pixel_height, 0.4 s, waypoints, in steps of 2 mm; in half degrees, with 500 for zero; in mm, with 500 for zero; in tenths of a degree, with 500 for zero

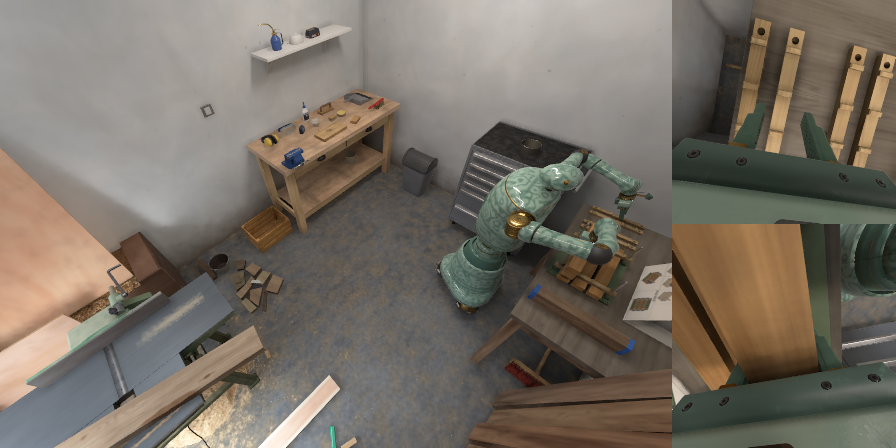R 1249 1326 859, 0 100 0, -69 0 73, 55. L 1639 1338 1117, 26 93 -27, -73 0 -68, 46. Base. Camera 2236, -6 75 66, 100 8 0

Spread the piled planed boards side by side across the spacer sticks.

R581250456500499501515 L622214449500499501500 B500501501
